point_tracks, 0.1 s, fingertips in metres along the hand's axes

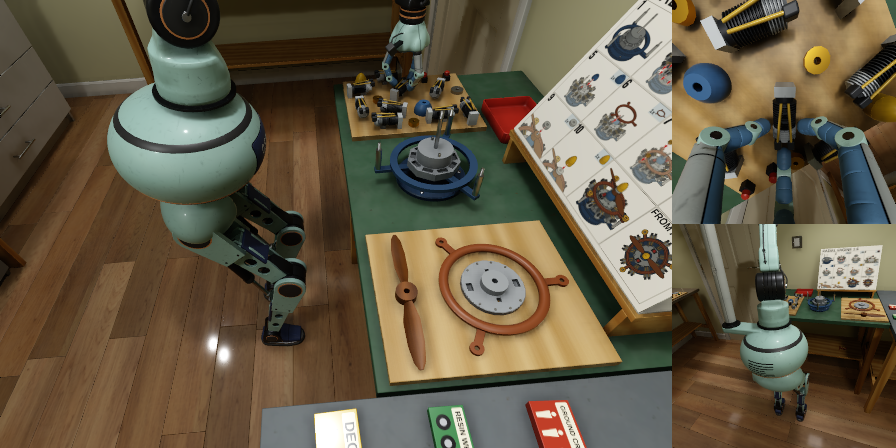R 180 -372 994, 3 67 74, -41 -67 62, 36, tips 0 -26 146, 22 13 146, -22 13 146. Base. Camera 1342, -4 -67 -74
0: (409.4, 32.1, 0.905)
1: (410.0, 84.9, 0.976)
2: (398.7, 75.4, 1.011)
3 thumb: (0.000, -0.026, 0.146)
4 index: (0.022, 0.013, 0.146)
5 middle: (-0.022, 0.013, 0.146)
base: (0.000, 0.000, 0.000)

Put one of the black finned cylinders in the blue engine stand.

0: (408.4, 36.5, 0.910)
1: (408.3, 88.0, 0.984)
2: (398.7, 79.9, 1.014)
3 thumb: (0.000, -0.023, 0.146)
4 index: (0.018, 0.011, 0.146)
5 middle: (-0.018, 0.011, 0.146)
